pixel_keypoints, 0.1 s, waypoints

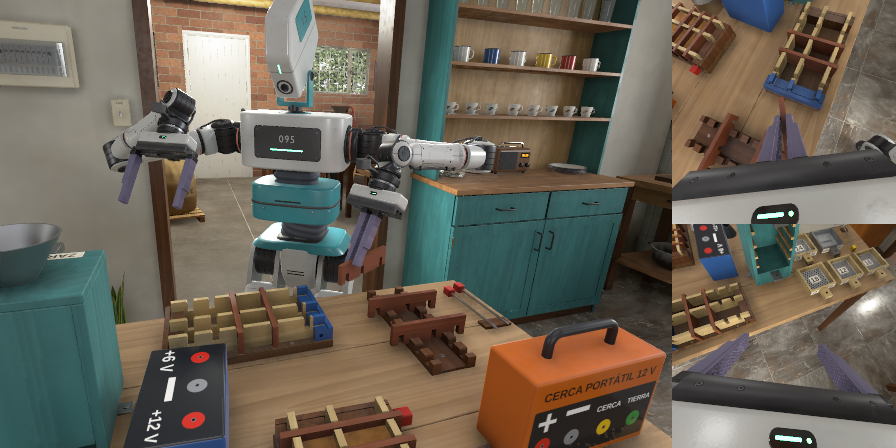R -429 -55 943, -15 95 -28, -98 -10 18, 128. L 40 80 902, -36 93 -11, -77 -23 60, 9. Base. Camera 486, 4 -95 -31

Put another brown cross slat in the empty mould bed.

R329394500344468500287459500 L516481478499558462508561473 B500500500
